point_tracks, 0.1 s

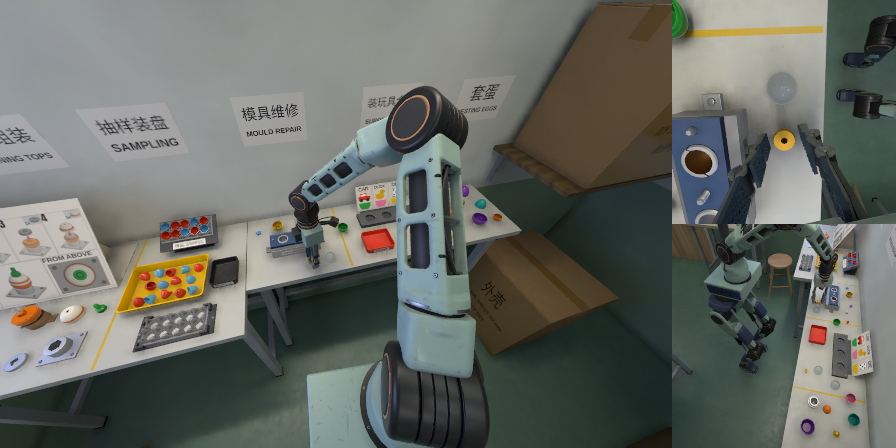R -85 121 810, -1 70 72, 46 64 -62, 44. Base. Head -9 46. Camera 1494, 0 -69 -72
0: (308.6, 234.6, 0.724)
1: (307.7, 250.5, 0.830)
2: (314.9, 263.5, 0.790)
base: (0.000, 0.000, 0.000)
head: (-0.148, 0.805)

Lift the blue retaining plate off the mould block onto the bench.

0: (308.1, 230.6, 0.711)
1: (307.3, 247.2, 0.817)
2: (314.5, 260.4, 0.777)
head: (-0.146, 0.805)
